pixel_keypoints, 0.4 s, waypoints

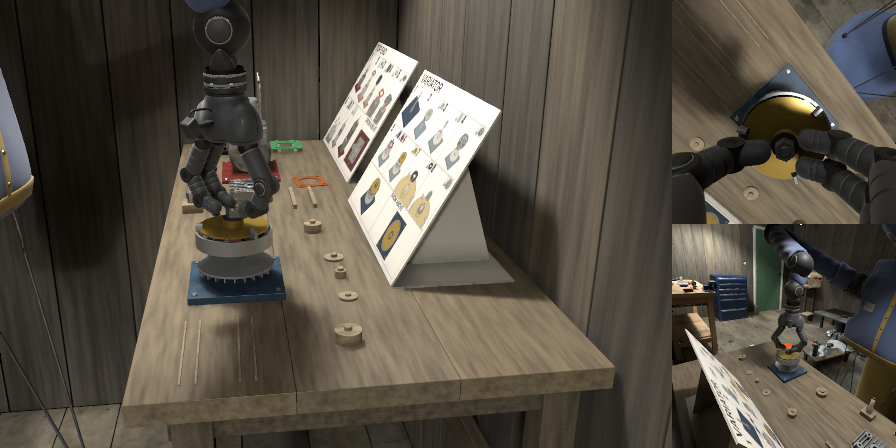R -151 -16 1059, 1 94 34, -80 -20 56, 24, tips 0 -24 159, 15 22 160, -15 23 160. Base. Camera 456, 0 -94 -34

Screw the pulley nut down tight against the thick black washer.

R392363502414480516381483487t500501500i500500500m500501500 B500500500
